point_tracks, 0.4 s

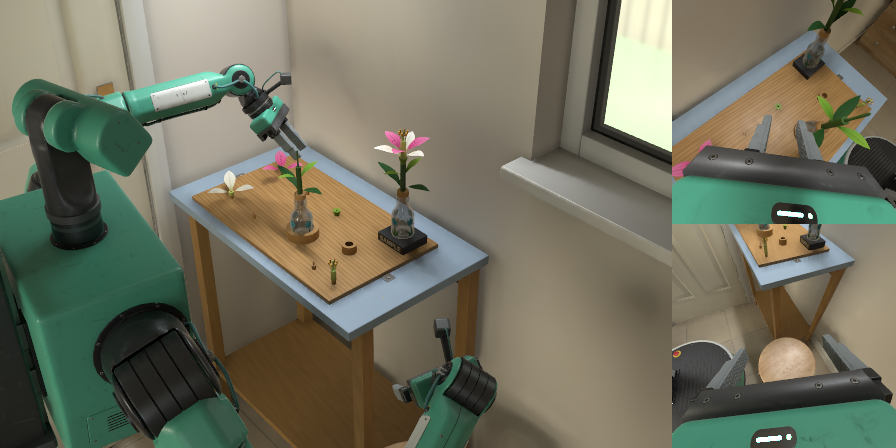R 162 264 1597, -16 9 98, 92 -36 19, 110. L -87 -170 2108, 64 70 30, -21 54 -81, 36. Base. Camera 1209, -3 -83 -56
0: (448.6, 381.7, 1.479)
1: (394.7, 390.8, 1.585)
2: (462.4, 361.8, 1.609)
10: (261.8, 109.2, 2.072)
11: (293.9, 154.2, 2.085)
12: (300.0, 142.4, 2.131)
base: (0.000, 0.000, 0.000)

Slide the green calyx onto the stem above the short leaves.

0: (448.7, 381.9, 1.479)
1: (394.8, 391.0, 1.585)
2: (462.4, 361.9, 1.609)
10: (286.3, 123.7, 2.146)
11: (311.2, 170.6, 2.144)
12: (323.1, 159.5, 2.185)
